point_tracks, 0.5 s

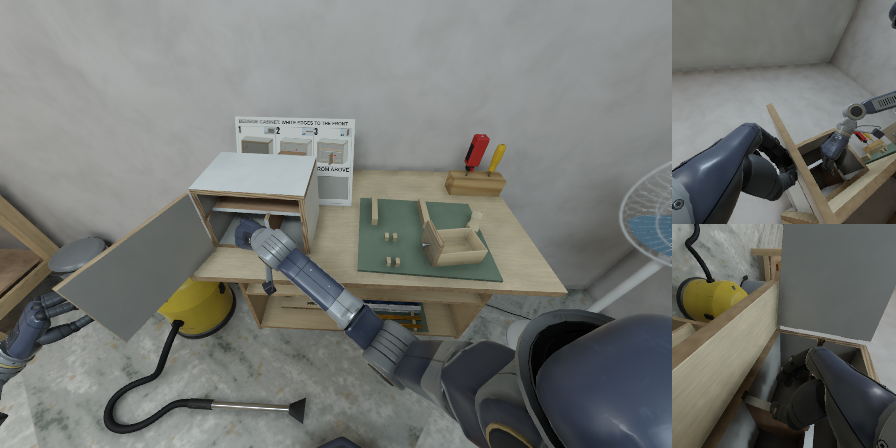R -219 32 741, 8 -14 99, -100 -7 7, 29, tips 15 25 125, 24 68 125, 6 69 125, -10 41 66, -21 39 60. L -490 165 530, 67 -25 70, -20 85 50, 8, tips 19 -35 124, 20 -55 125, 3 -59 127, -12 -50 122, -28 -52 109. Base. Head -20 43. Camera 598, 0 -73 -68
0: (241.6, 243.0, 0.623)
1: (267.9, 234.7, 0.739)
2: (251.7, 233.5, 0.743)
3: (0.015, 0.025, 0.125)
4: (0.024, 0.068, 0.125)
5: (0.006, 0.069, 0.125)
6: (-0.010, 0.041, 0.066)
7: (-0.021, 0.039, 0.060)
10: (10.0, 334.4, 0.446)
11: (101.6, 306.8, 0.537)
12: (98.2, 297.7, 0.523)
13: (0.019, -0.035, 0.124)
14: (0.020, -0.055, 0.125)
15: (0.003, -0.059, 0.127)
16: (-0.012, -0.050, 0.122)
17: (-0.028, -0.052, 0.109)
base: (0.000, 0.000, 0.000)
head: (-0.349, 0.749)

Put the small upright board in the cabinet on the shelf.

0: (246.6, 234.0, 0.647)
1: (271.2, 227.4, 0.764)
2: (255.4, 226.3, 0.767)
3: (0.015, 0.024, 0.125)
4: (0.024, 0.069, 0.125)
10: (11.9, 333.9, 0.448)
11: (102.4, 305.3, 0.537)
12: (100.0, 298.7, 0.527)
13: (0.011, -0.044, 0.121)
14: (0.020, -0.049, 0.123)
15: (0.005, -0.051, 0.123)
